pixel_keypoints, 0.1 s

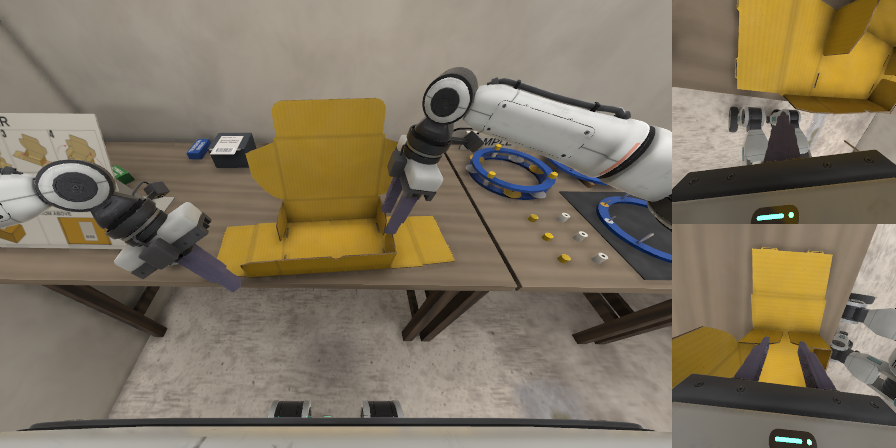R 121 -14 509, -15 64 76, 0 76 -65, 53. L -204 116 442, 47 64 61, 83 -56 -4, 0. Base. Head 0 49. Camera 1239, 0 -66 -75

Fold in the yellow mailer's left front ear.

R571437524550479522554518513 L362526521416577514408585514 B500500500
